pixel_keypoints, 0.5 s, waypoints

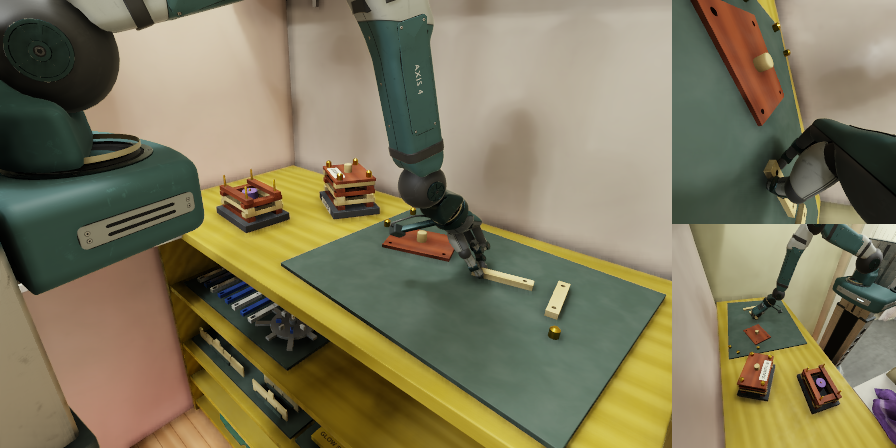R 277 82 760, 44 89 14, 52 -38 76, 7, tips 15 30 124, 15 60 126, 6 44 69. Base. Camera 424, -1 -91 -42

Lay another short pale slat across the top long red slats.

R621443473645533477647526470t501510498i502490497m500500495 B500500500
